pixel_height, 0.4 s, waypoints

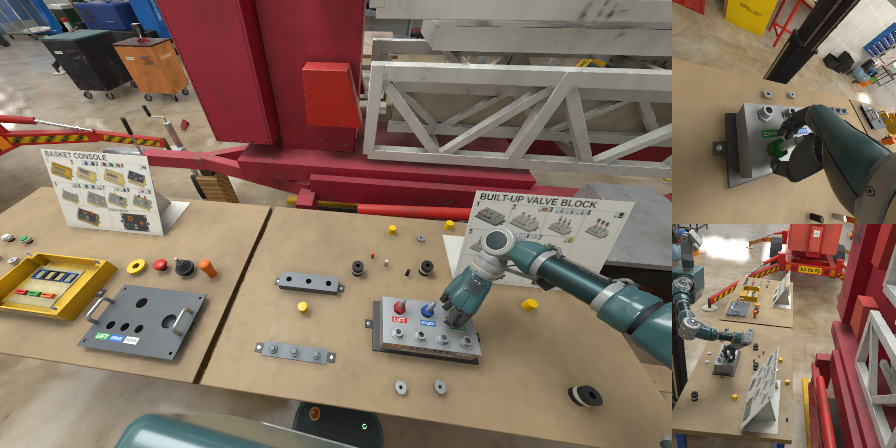R 319 609 211, 0 100 -1, -69 -1 -72, 37, tips 15 21 124, 24 73 126, 7 73 125, -10 42 63, -22 40 58. Base. Camera 698, 0 76 65, 100 0 0

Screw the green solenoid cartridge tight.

R456312089501400497491t500504500i500494500m500495500r500498503l501499503 B500500500
